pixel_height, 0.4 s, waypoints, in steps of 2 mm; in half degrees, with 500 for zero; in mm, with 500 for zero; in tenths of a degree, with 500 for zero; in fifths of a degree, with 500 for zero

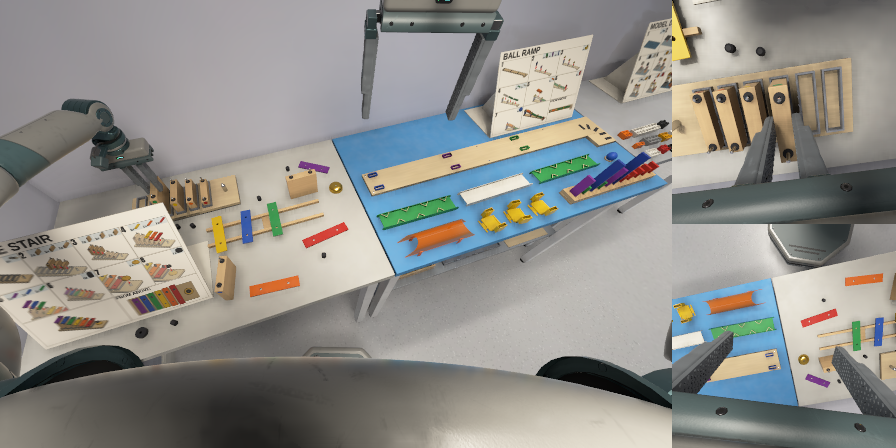R 119 272 384, 0 100 0, -100 0 2, 128. L -569 654 531, -1 100 0, -95 -1 -31, 21. Base. Head 1 58. Camera 1540, 0 85 52, 100 0 0

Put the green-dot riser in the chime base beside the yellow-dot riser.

R408108634500500500500 L154188439500499500479 B500500500
